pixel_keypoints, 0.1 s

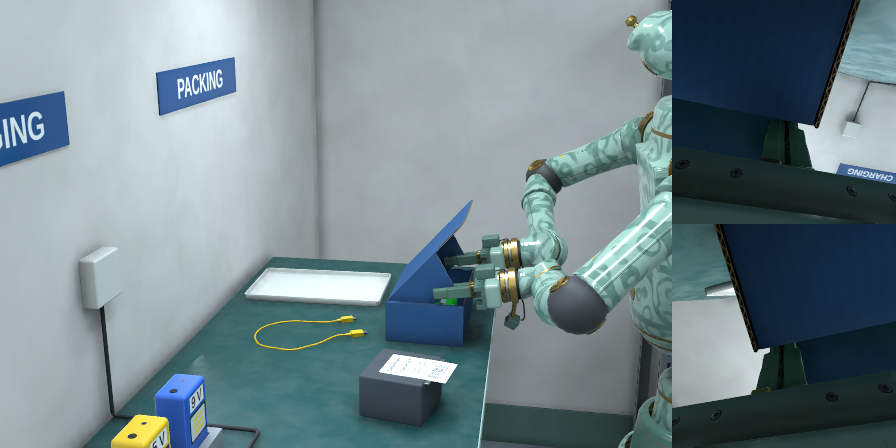R 255 81 1834, -96 12 27, -24 25 -94, 3. L 206 136 1635, -96 11 25, -21 27 -94, 2. Base. Camera 670, -2 -97 -26

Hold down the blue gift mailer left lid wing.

R666544500613551502612556498 L662592500601604498602598502 B500500500
